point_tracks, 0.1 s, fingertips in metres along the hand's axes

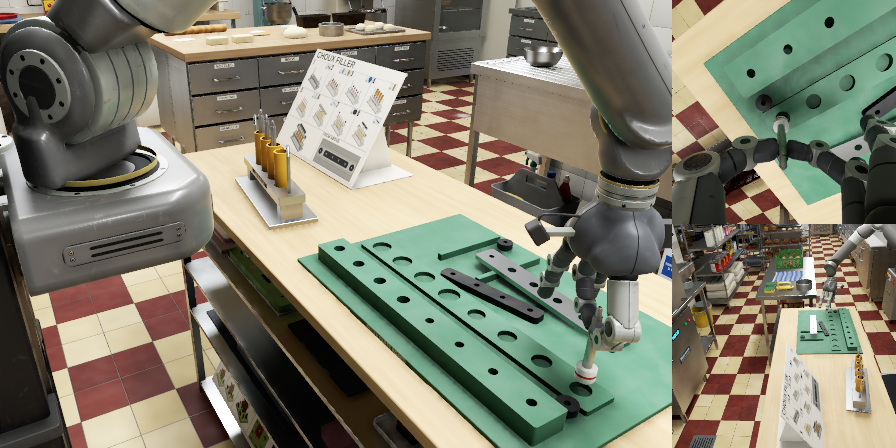R 318 132 711, 0 90 43, 5 -43 90, 6, tips 0 -17 157, 30 100 174, 0 12 159, -30 99 174. Base. Camera 1375, 0 -90 -44
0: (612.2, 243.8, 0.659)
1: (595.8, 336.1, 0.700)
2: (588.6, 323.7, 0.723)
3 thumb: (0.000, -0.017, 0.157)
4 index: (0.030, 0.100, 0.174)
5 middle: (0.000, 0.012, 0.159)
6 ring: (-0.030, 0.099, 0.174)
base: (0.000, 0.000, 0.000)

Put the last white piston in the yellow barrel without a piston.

0: (612.5, 243.1, 0.659)
1: (595.2, 334.1, 0.702)
2: (589.5, 324.4, 0.720)
3 thumb: (0.000, -0.007, 0.152)
4 index: (0.030, 0.097, 0.175)
5 middle: (0.000, -0.005, 0.149)
6 ring: (-0.030, 0.095, 0.176)
